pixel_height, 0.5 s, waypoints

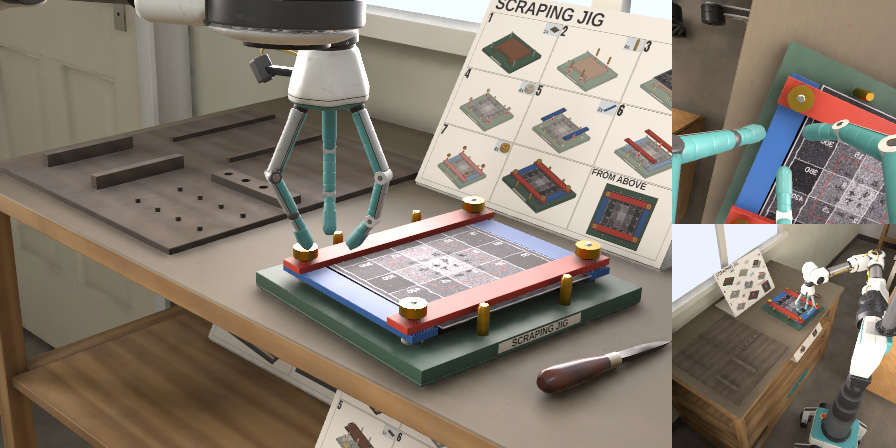R -7 418 1061, 0 100 0, 87 0 50, 41, tips 0 -27 200, 23 13 199, -23 13 199. Base. Camera 508, 0 36 93, 100 0 0

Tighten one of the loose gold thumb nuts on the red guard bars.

R352244090500385500499t500500500i500500500m500500500 B500500500
